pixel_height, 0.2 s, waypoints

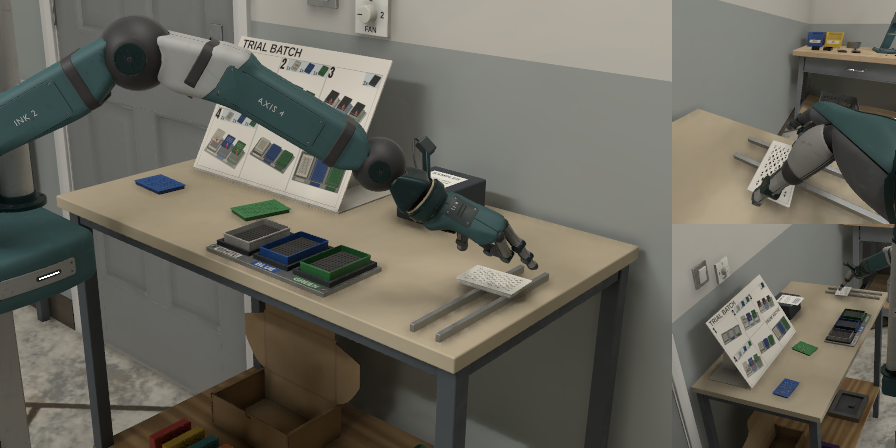R 237 519 1254, 40 77 49, 78 0 -63, 71, tips 15 -12 123, 15 105 124, 6 43 74. Base. Camera 581, 0 35 94, 100 0 0

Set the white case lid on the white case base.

R494267040500500500499t500500500i500500500m500500499 B500500500
